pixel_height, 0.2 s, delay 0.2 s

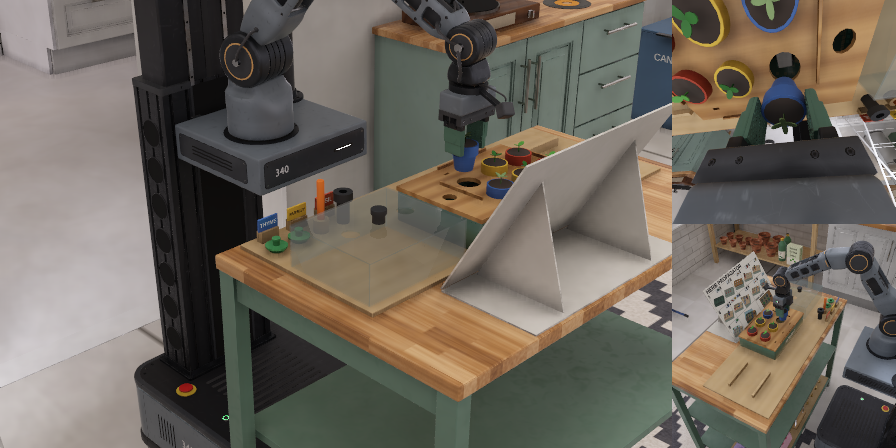R 228 686 1757, -1 100 1, -73 0 -69, 48. Camera 833, 0 43 90, 100 1 0

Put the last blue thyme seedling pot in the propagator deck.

R469152134499500500491
